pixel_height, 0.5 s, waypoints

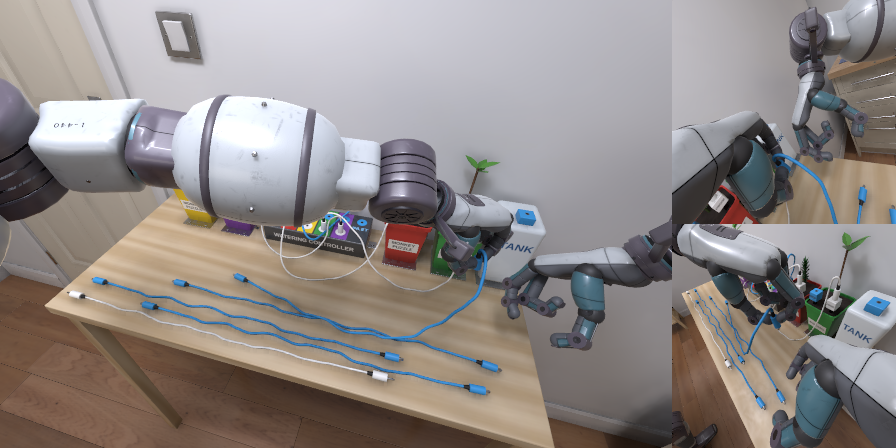R 327 446 275, -38 79 -48, -33 37 87, 35, tips 21 20 140, 23 96 141, 9 54 93. L 248 395 368, 24 97 5, -86 23 -46, 0, tips 24 -46 132, 27 -74 134, 9 -56 78. Base. Camera 578, 1 65 76, 100 -2 0

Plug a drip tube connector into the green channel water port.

R544325149539496477501t501500500i500500500m500500500 L469225215515554517500t503481490i503517492m500500500 B500500500
